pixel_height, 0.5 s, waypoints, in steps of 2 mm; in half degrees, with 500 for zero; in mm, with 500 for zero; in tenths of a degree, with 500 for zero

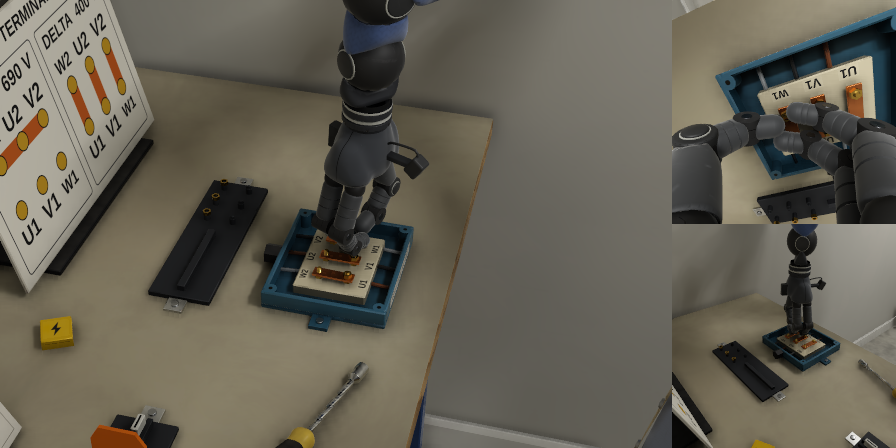R 43 884 1143, -3 100 3, -60 0 -80, 0, tips 0 -11 160, 15 12 161, -15 0 157. Base. Camera 1718, 1 60 80, 100 -2 0

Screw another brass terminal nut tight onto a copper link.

R360233417500610500500t500515490i500482489m500494496 B500500500
